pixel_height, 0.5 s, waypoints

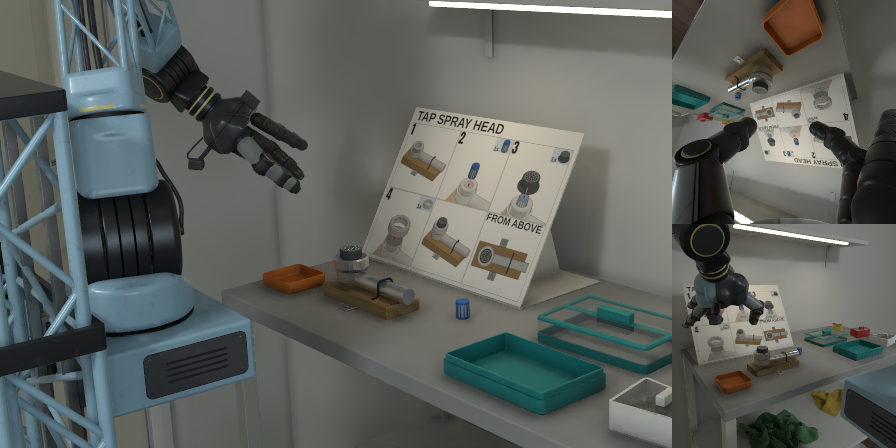R -100 427 1875, 73 69 -3, 3 1 100, 72, tips 0 -49 176, 30 123 159, 0 46 178, -30 124 157. Camera 628, -1 27 96, 100 5 0

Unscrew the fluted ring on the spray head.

R302182191561576514501t500500500i500502498m500501500r500500500
